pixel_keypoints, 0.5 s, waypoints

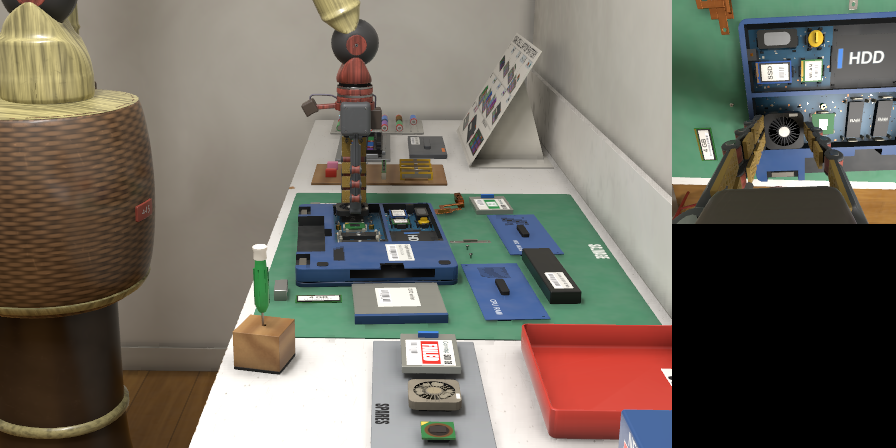R 34 -48 1785, 0 96 28, 2 28 -96, 57. Base. Camera 511, -1 -96 -28

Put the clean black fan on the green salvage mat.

R521335507520426504521439510 B500500500
